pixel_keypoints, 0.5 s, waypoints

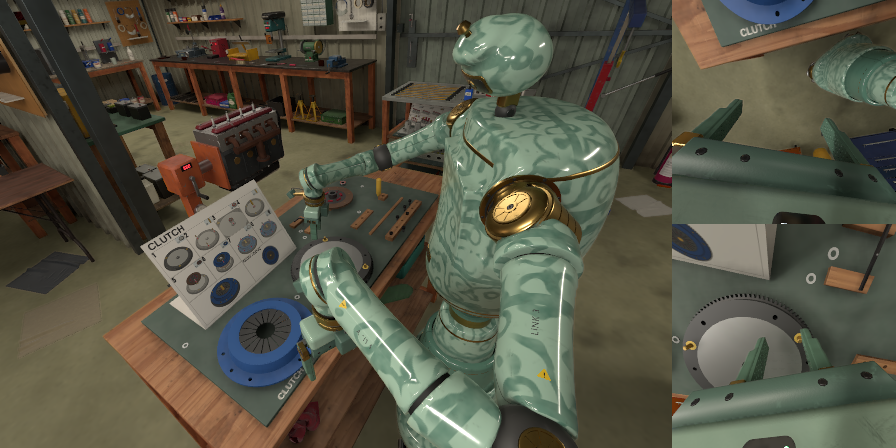R -69 25 1082, 0 80 60, 17 -60 79, 46. L 7 246 581, 8 81 59, 87 -34 36, 110. Base. Camera 750, -7 -80 -59

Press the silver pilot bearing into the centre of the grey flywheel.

R493427634489474631493461624 L498634501531670500472722500 B500500500
